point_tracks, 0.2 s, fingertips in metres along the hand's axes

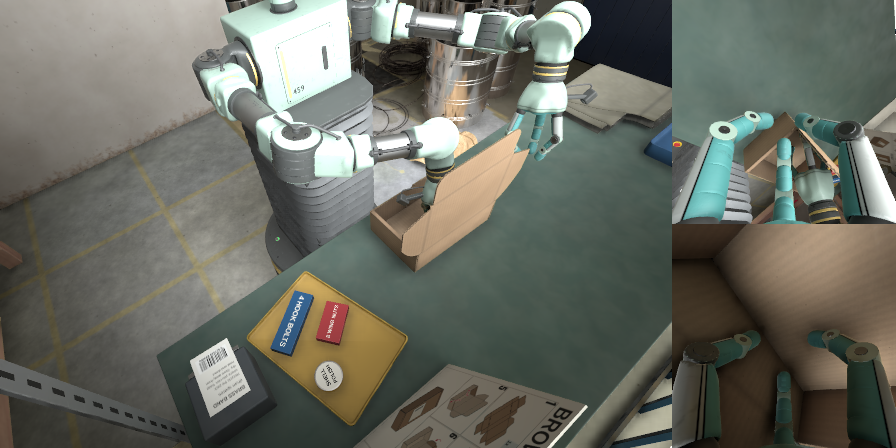R 265 10 840, 27 76 60, 42 -65 64, 62, tips 0 -39 147, 34 19 146, -34 19 147. L 435 -164 786, 5 85 52, 43 46 -78, 29, tips 0 23 146, 20 -11 147, -20 -11 147. Base. Camera 1503, -10 -61 -78
0: (441.1, 186.1, 0.768)
1: (441.7, 238.8, 0.814)
2: (449.0, 216.4, 0.866)
3 thumb: (0.000, -0.039, 0.147)
4 index: (0.034, 0.019, 0.146)
5 middle: (-0.034, 0.019, 0.147)
10: (542.9, 94.1, 0.723)
11: (538.8, 153.3, 0.767)
12: (519.8, 146.8, 0.805)
13 thumb: (0.000, 0.023, 0.146)
14 index: (0.020, -0.011, 0.147)
15 middle: (-0.020, -0.011, 0.147)
base: (0.000, 0.000, 0.000)

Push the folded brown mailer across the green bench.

0: (441.2, 186.1, 0.768)
1: (441.7, 238.8, 0.814)
2: (449.1, 216.4, 0.866)
4 index: (0.033, 0.019, 0.146)
5 middle: (-0.033, 0.020, 0.147)
10: (543.2, 94.1, 0.723)
11: (538.8, 153.2, 0.767)
12: (520.0, 146.7, 0.805)
13 thumb: (0.000, 0.022, 0.146)
14 index: (0.020, -0.012, 0.147)
15 middle: (-0.020, -0.011, 0.146)
base: (0.008, 0.000, 0.001)
